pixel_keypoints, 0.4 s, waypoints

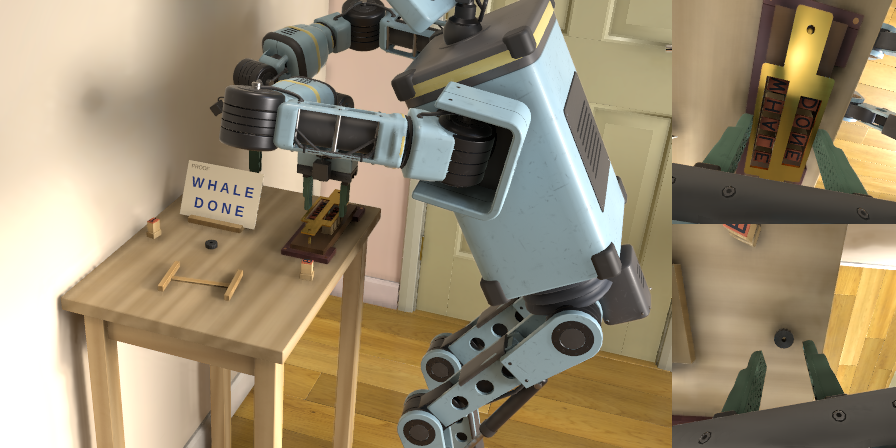R -174 -116 1934, -4 88 47, 2 -47 88, 39. L -21 -35 1799, -5 88 48, 95 19 -26, 62. Base. Camera 863, 5 -88 -46

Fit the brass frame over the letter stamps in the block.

R419341500 L491397502506483503471473502 B500500500
